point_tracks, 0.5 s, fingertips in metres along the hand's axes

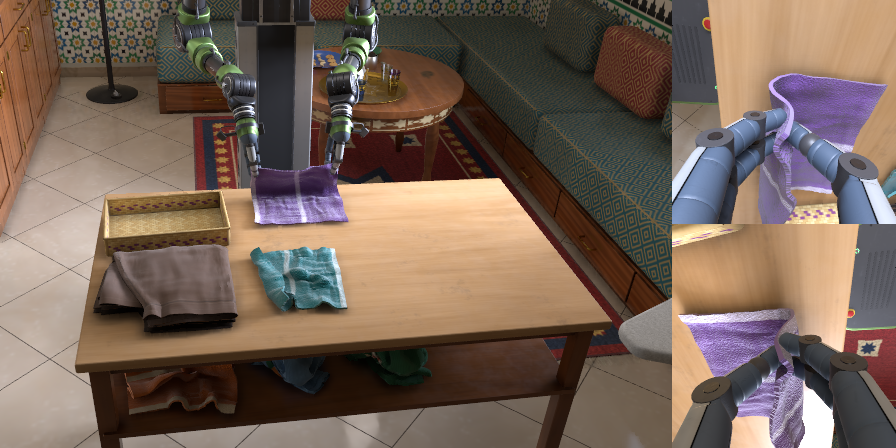R -229 -151 2039, 13 89 43, -16 -41 90, 0, tips 0 -8 147, 12 4 148, -12 7 148. L -9 -161 2077, -18 91 38, 23 41 -88, 0, tips 0 8 146, 12 -6 148, -12 -6 149. Base. Camera 1036, 5 -85 -52
0: (246.1, 128.7, 1.987)
1: (254.0, 170.4, 2.030)
2: (253.5, 168.0, 2.048)
3 thumb: (0.000, -0.008, 0.147)
4 index: (0.012, 0.004, 0.148)
5 middle: (-0.012, 0.007, 0.148)
10: (339.5, 126.7, 2.032)
11: (332.5, 168.1, 2.068)
12: (330.9, 165.7, 2.085)
13 thumb: (0.000, 0.008, 0.146)
14 index: (0.012, -0.006, 0.148)
15 middle: (-0.012, -0.006, 0.149)
base: (0.000, 0.000, 0.000)

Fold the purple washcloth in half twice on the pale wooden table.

0: (249.3, 146.3, 1.929)
1: (255.9, 182.5, 2.006)
2: (255.5, 177.8, 2.021)
3 thumb: (0.000, 0.003, 0.142)
4 index: (0.012, -0.005, 0.145)
5 middle: (-0.012, -0.001, 0.144)
10: (344.8, 144.1, 1.972)
11: (334.9, 180.0, 2.043)
12: (333.4, 175.4, 2.057)
13 thumb: (0.000, -0.002, 0.142)
14 index: (0.012, 0.001, 0.145)
15 middle: (-0.012, 0.004, 0.144)
